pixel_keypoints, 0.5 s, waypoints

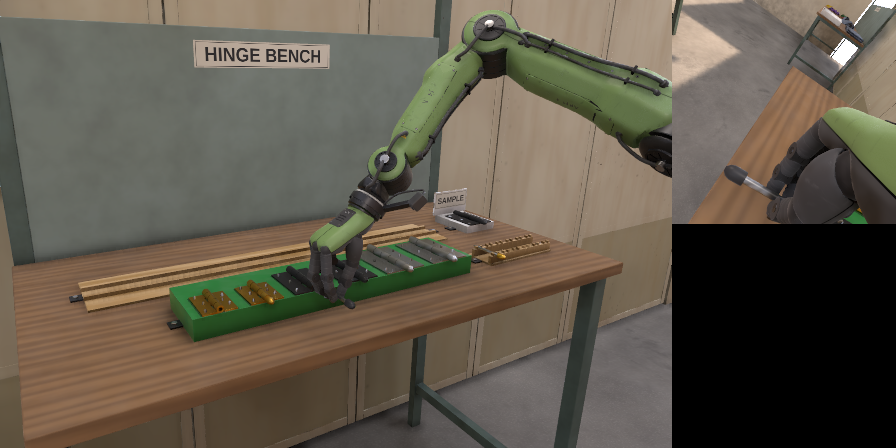R -1 111 878, -6 97 23, -85 7 -52, 2, tips 15 38 125, 24 55 126, 6 56 125, -10 43 56. Base. Camera 431, 2 -96 -29

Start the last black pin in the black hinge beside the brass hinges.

R497507504502609506493612509t502511497i499494498m500496498r500499500 B500500500
